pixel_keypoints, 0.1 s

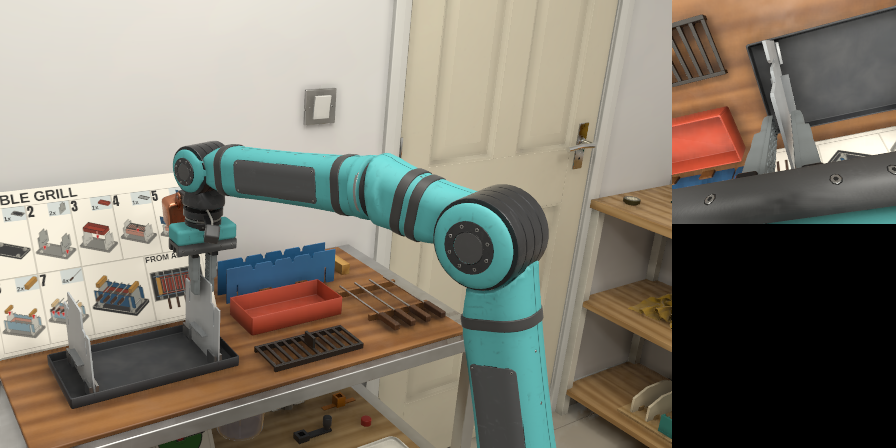R -243 112 1386, -7 94 34, -84 13 -53, 17. Camera 742, 6 -94 -35

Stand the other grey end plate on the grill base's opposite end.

R367499500377588501355594499
